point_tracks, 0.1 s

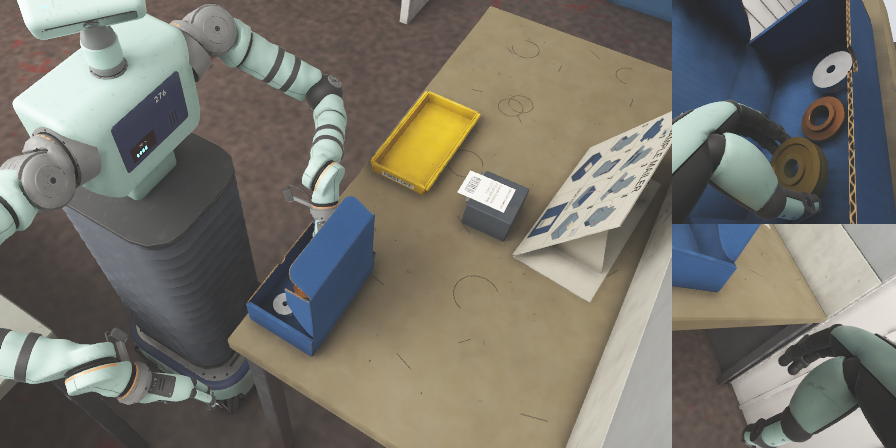R -257 306 1025, 7 57 82, 100 0 -8, 62, tips 13 2 105, 18 76 106, 4 77 105. L -28 81 1302, -1 56 83, -12 -82 56, 49, tips 12 -7 104, 18 -69 105, 3 -69 105. Base. Camera 2063, 0 -56 -83
0: (166.2, 374.3, 0.927)
1: (164.3, 398.4, 1.028)
2: (210.1, 399.7, 1.022)
3: (0.013, 0.002, 0.105)
4: (0.018, 0.076, 0.106)
5: (0.004, 0.077, 0.105)
10: (321.7, 229.7, 1.202)
11: (320.5, 246.5, 1.321)
12: (323.9, 273.4, 1.282)
13: (0.012, -0.007, 0.104)
14: (0.018, -0.069, 0.105)
15: (0.003, -0.069, 0.105)
base: (0.000, 0.000, 0.000)

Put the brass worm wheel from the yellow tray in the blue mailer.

0: (166.2, 374.6, 0.927)
1: (164.2, 398.7, 1.029)
2: (210.1, 399.9, 1.022)
4: (0.017, 0.076, 0.105)
10: (322.0, 235.0, 1.219)
11: (321.3, 254.0, 1.333)
12: (324.0, 275.0, 1.303)
13: (0.014, -0.023, 0.103)
14: (0.018, -0.057, 0.104)
15: (0.003, -0.066, 0.104)
